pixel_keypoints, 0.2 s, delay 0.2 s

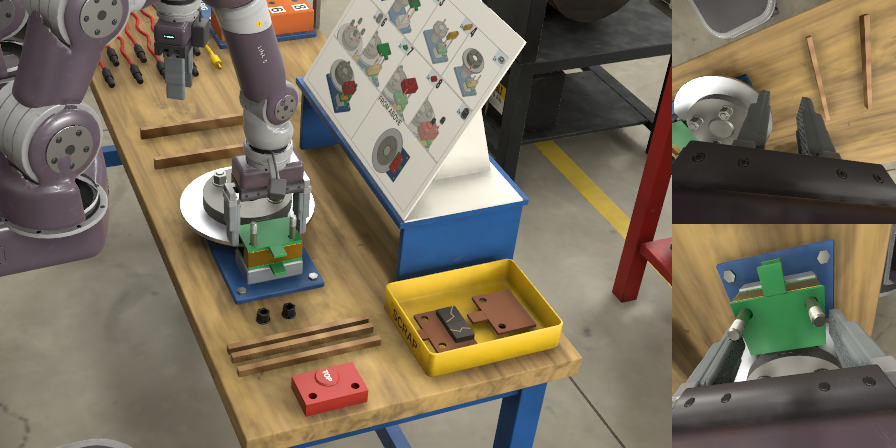R -103 6 1664, -5 80 59, -93 17 -32, 94. L -247 -219 1765, -6 81 59, 15 -58 80, 31. Base. Camera 1070, 6 -81 -59

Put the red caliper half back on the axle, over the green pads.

R432395495466486496394506496 L342188500 B500500500
